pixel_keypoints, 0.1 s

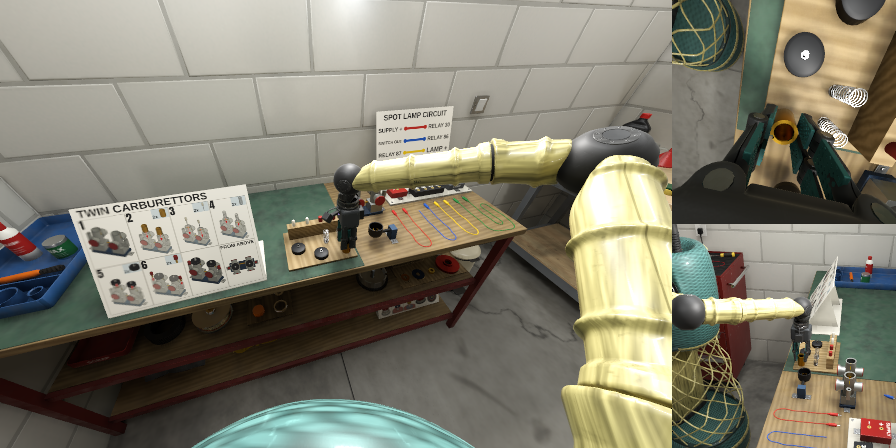R 36 55 772, 0 77 63, -22 -62 76, 29. Camera 591, 0 -78 -63

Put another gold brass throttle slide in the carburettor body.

R511474486511523493509513483
